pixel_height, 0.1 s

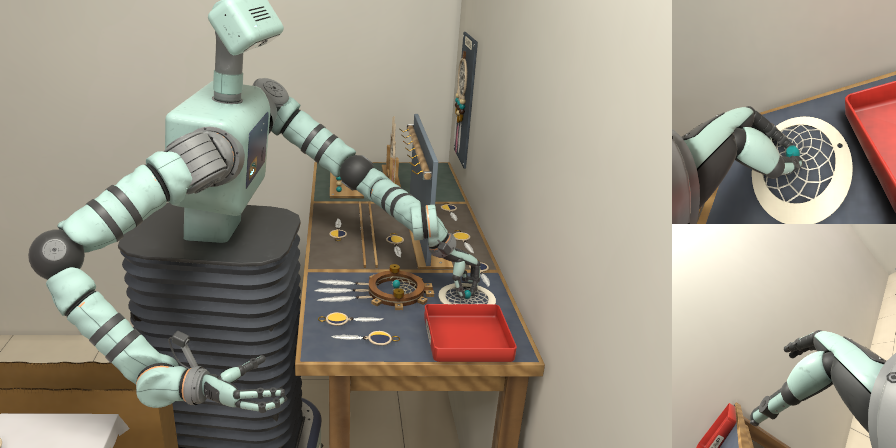R -114 715 898, 91 -8 41, 42 5 -91, 81, tips 13 -10 103, 18 89 104, 3 90 105. L 312 782 1296, 9 95 -31, -91 -4 -40, 8, tips 14 -22 104, 13 -48 106, 6 -38 55. Base. Camera 798, 0 42 91, 100 0 0

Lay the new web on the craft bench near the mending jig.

R269376083500500500500 L468291016500500500492t500494499i501506498m500500500 B500500500
